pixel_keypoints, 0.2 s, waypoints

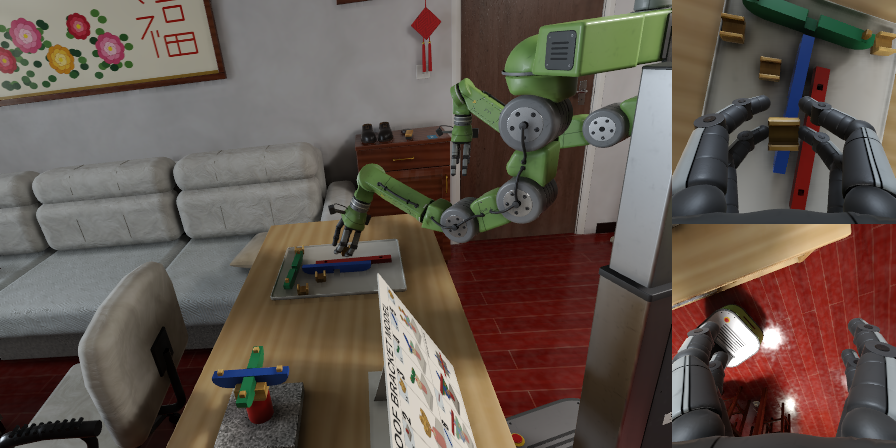R 446 -206 1474, 8 91 40, 34 -40 85, 126, tips 18 -74 147, 18 74 147, -18 74 147, -18 -74 147. L 17 76 1324, -35 84 42, -13 -49 86, 28, tips 18 22 147, 18 -22 147, -18 -24 147, -18 24 147. Base. Camera 705, -12 -91 -40

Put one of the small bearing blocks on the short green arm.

R624363500621422500624404500 L511495456495536461497551453t500501500i500500500m500504499r500496498 B500500500
